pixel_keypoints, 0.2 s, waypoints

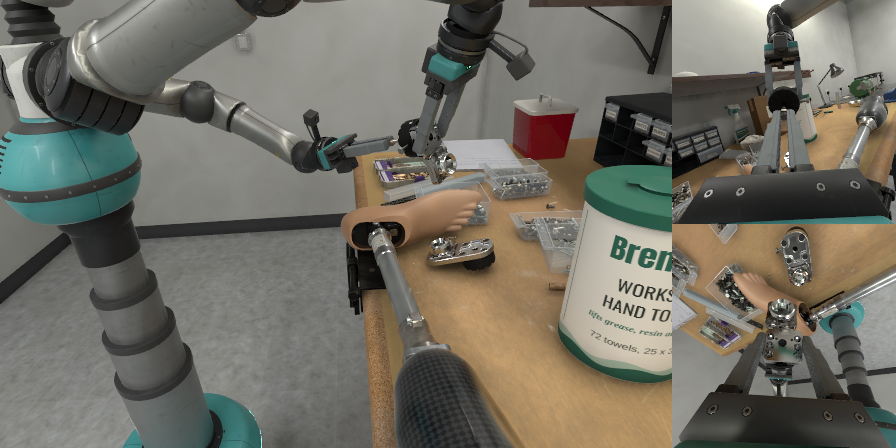R 150 -137 654, -10 66 75, -66 52 -54, 54. L 85 -142 730, 65 2 -76, -65 52 -55, 8. Camera 1311, -8 -89 -46

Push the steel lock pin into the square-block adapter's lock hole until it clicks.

R617261498603357494582380503 L506392493547384495555377489
